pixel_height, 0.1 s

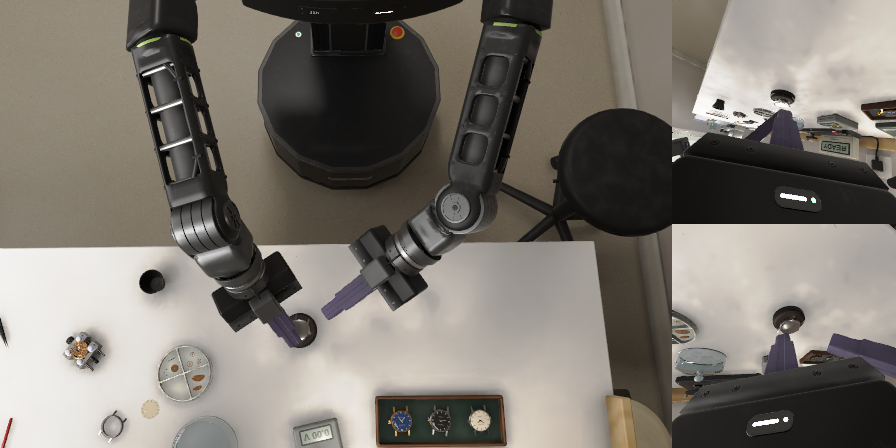R -80 833 23, 33 80 -49, 83 0 56, 0. L -14 814 63, -67 59 -46, 56 0 -83, 0. Camera 881, -1 97 23, 100 1 0

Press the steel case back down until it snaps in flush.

R290335048500500500500 L315317055499500500501
